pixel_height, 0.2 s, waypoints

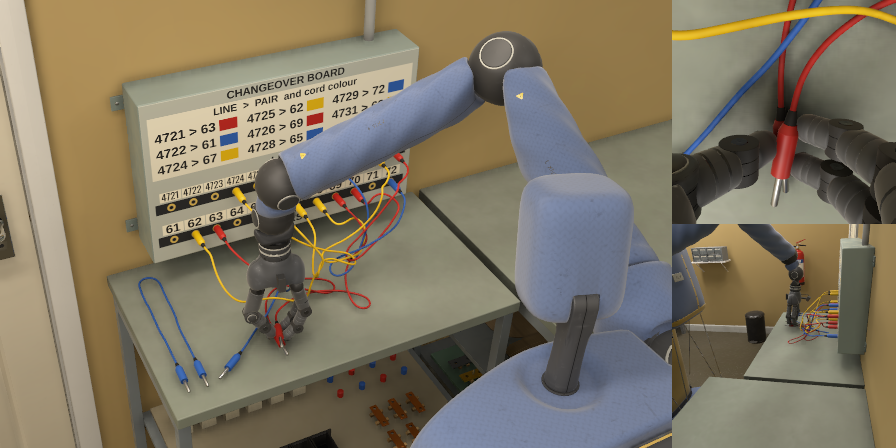R -74 1280 1367, 3 100 -7, 95 0 30, 9, tips 0 -15 176, 15 17 178, -15 15 178. Base. Camera 1312, 2 60 80, 100 -3 0

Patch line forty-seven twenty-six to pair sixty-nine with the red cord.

R277321045501504501491t500520491i500483493m500485494 B500500500
